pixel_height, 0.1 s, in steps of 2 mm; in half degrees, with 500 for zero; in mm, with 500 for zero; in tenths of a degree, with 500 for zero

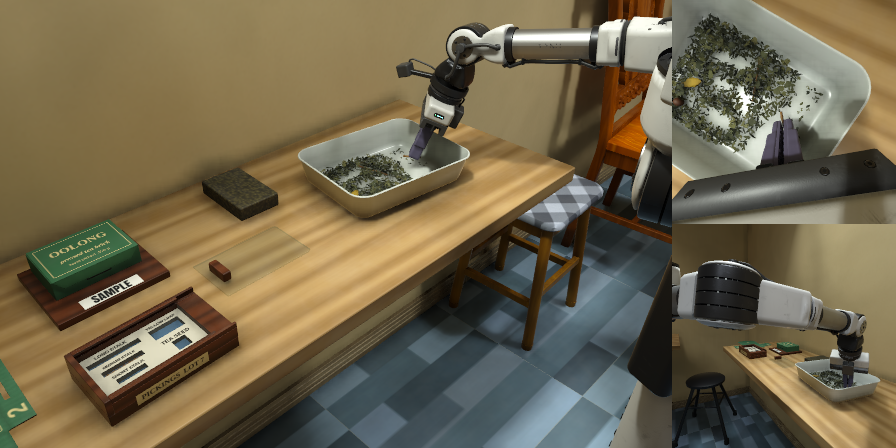R 148 558 1057, -34 94 6, 17 0 99, 3. Base. Camera 1375, 0 57 82, 100 1 0

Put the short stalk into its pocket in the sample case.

R412133429500497499502 B500500500
